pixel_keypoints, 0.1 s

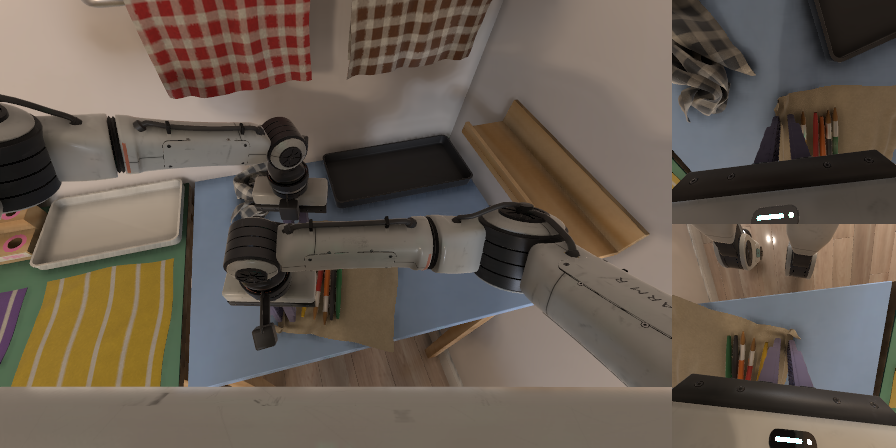R -95 170 561, 0 54 84, -100 -2 1, 13. L -81 28 658, 0 57 82, 100 3 -2, 15. Base. Head 0 56. Camera 573, 0 -56 -83

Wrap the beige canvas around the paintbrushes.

R439600504457633503443633503 L455469505468519504457519504 B500500500
